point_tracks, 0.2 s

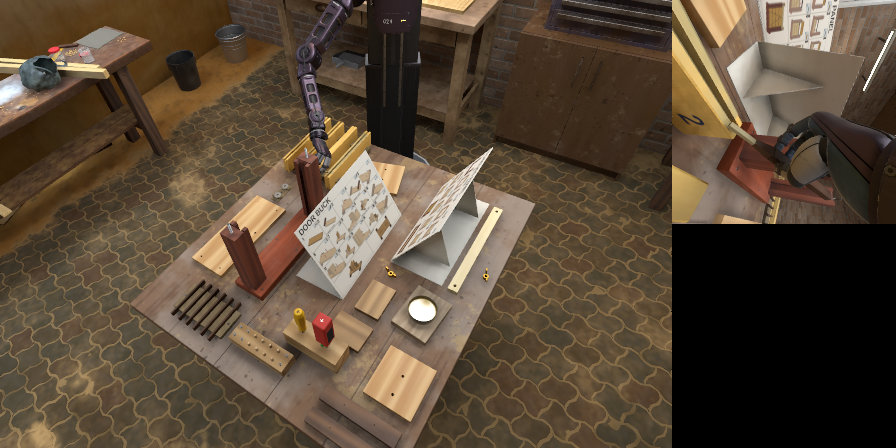R -70 -204 1618, -39 91 16, 69 40 -61, 7, tips 7 31 102, 21 49 104, 1 53 105, -8 34 48, -16 30 49. Base. Camera 1232, -8 -64 -77
0: (328.8, 139.9, 1.599)
1: (314.2, 168.2, 1.626)
2: (318.9, 170.6, 1.610)
3: (0.007, 0.031, 0.102)
4: (0.021, 0.049, 0.104)
5: (0.001, 0.053, 0.105)
6: (-0.008, 0.034, 0.048)
7: (-0.016, 0.030, 0.049)
base: (0.000, 0.000, 0.000)

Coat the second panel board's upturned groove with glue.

0: (334.0, 134.7, 1.619)
1: (320.0, 163.1, 1.643)
2: (323.5, 164.8, 1.631)
3: (0.015, 0.060, 0.086)
4: (0.017, 0.034, 0.097)
5: (0.004, 0.036, 0.096)
7: (-0.016, 0.031, 0.048)
